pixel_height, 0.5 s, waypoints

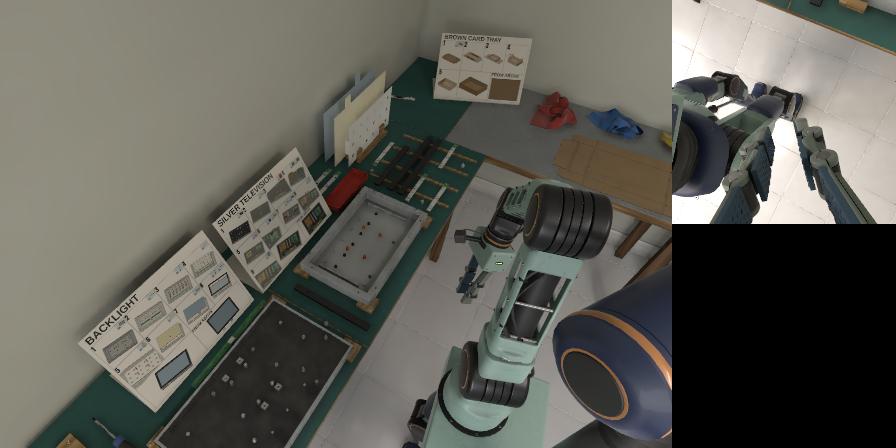R 336 950 580, -20 96 -18, -12 16 98, 24. Base. Camera 1226, 0 76 65, 100 0 0

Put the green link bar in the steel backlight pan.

R385296228498466510500
